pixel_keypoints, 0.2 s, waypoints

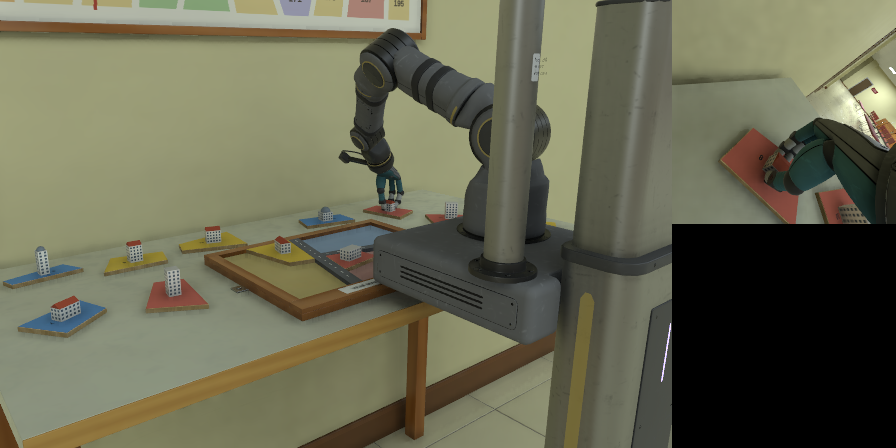R 132 -49 1502, 0 96 27, 65 -21 73, 19, tips 13 21 104, 17 52 106, 3 54 105. Base. Camera 378, 0 -96 -27

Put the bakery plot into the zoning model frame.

R552390497548462502554459493t500507499i500499499m500498500 B500500500
